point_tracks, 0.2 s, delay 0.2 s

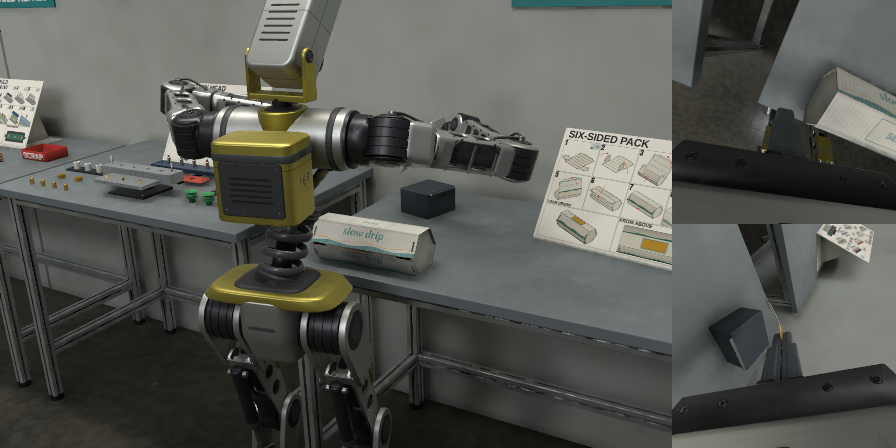R 235 -196 2102, -40 20 90, -46 -89 -1, 0. L -101 -71 1993, 6 94 33, 93 7 -36, 0. Base. Camera 1545, -6 -94 -33
0: (445.7, 137.1, 1.995)
1: (424.1, 153.7, 2.102)
2: (420.7, 147.1, 2.102)
10: (291.7, 149.3, 1.953)
11: (298.9, 195.2, 1.989)
12: (291.8, 194.8, 1.996)
base: (0.000, 0.000, 0.000)

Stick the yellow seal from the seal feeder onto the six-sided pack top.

0: (437.6, 138.1, 1.927)
1: (409.2, 156.7, 2.024)
2: (405.3, 150.0, 2.022)
10: (291.7, 149.2, 1.952)
11: (298.9, 195.1, 1.989)
12: (291.7, 194.7, 1.996)
